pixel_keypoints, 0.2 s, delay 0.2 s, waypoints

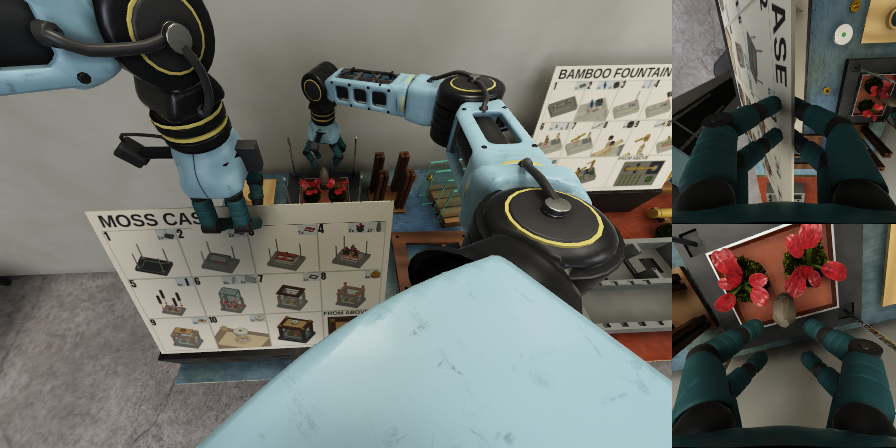R -32 -187 728, 0 54 84, -97 -19 12, 37, tips 19 -27 131, 19 26 131, -19 25 131, -19 -25 131. L -129 -11 348, 0 56 83, 0 -83 56, 0, tips 19 5 130, 19 -10 129, -19 -8 130, -19 7 130. Base. Head -41 57. Camera 640, 0 -54 -84

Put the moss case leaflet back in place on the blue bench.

R487350500497406501480401499t500500500i500500500m500499500r500500500 L370384497409476504406499496t500504500i500496500m500496500r500504500 B500499500 E501500
